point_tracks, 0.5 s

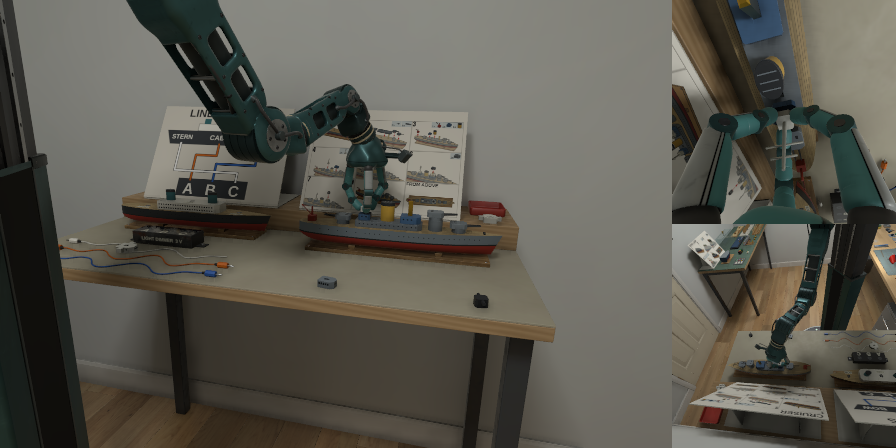R 69 -44 1006, 0 96 27, -84 14 -52, 16, tips 0 -17 152, 14 8 152, -14 8 152. Base. Camera 322, 2 -97 -26
0: (365.7, 152.8, 0.973)
1: (370.6, 203.3, 1.015)
2: (358.2, 205.1, 0.997)
3: (0.000, -0.017, 0.152)
4: (0.014, 0.008, 0.152)
5: (-0.014, 0.008, 0.152)
base: (0.000, 0.000, 0.000)

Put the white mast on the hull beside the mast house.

0: (365.6, 155.1, 0.975)
1: (368.1, 205.8, 1.013)
2: (360.8, 206.9, 1.002)
3: (0.000, -0.005, 0.146)
4: (0.003, -0.002, 0.145)
5: (-0.003, -0.003, 0.145)
